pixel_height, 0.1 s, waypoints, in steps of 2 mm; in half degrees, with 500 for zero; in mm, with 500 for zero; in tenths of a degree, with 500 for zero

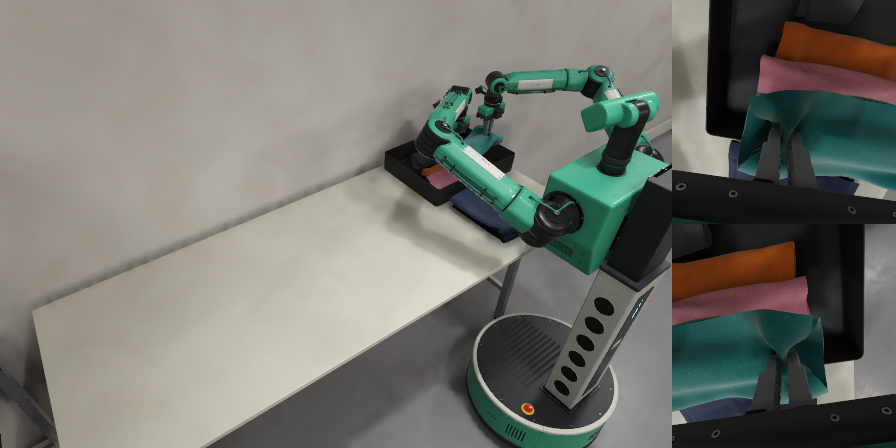R 586 984 1705, 0 100 -1, 83 1 56, 8. L 426 983 1600, 0 100 1, 82 -1 57, 8. Base. Camera 2039, -2 65 76, 100 3 0

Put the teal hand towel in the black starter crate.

R485136514500501500497 L450150515500500501496 B500500500
